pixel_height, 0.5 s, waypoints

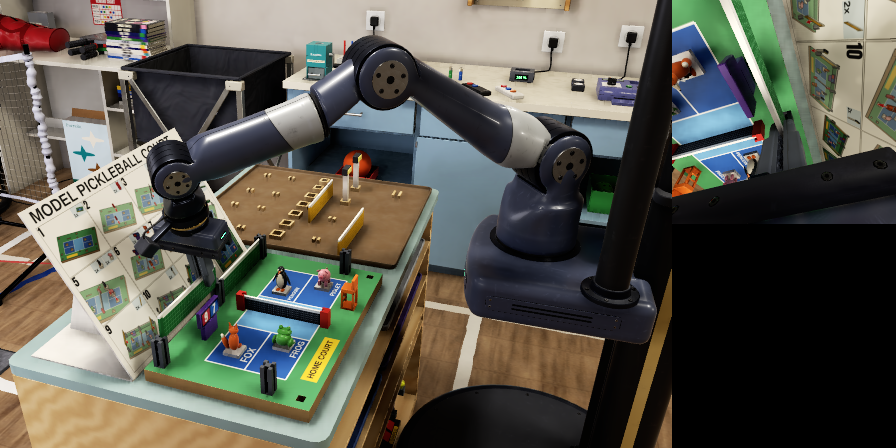R -214 558 917, 8 97 25, -95 0 32, 3. Base. Camera 656, 1 44 90, 100 -1 0

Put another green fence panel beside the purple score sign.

R205286079500500500497
